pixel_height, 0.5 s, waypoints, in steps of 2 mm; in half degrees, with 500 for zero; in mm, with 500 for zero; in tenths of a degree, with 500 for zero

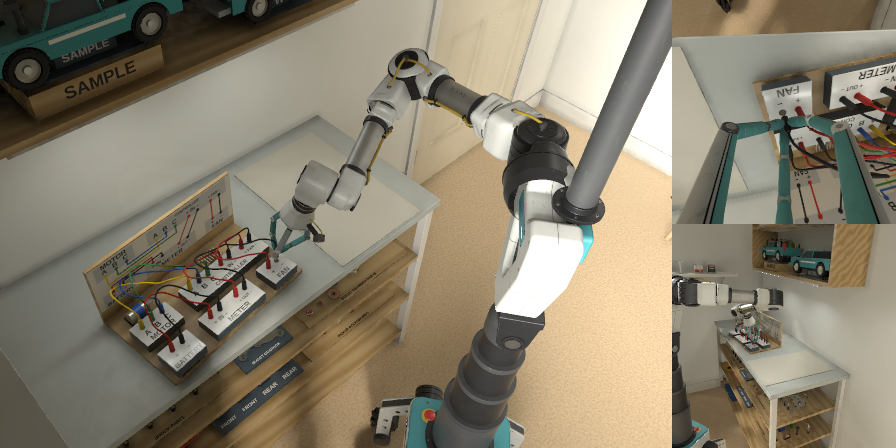R -93 1220 1032, -32 94 10, -94 -29 -20, 6, tips 0 -5 199, 11 7 199, -8 5 198. Base. Camera 2107, 3 73 68, 100 -4 0

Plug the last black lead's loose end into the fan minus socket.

R277250440500500500494t501509497i482491492m515495495 B500500500
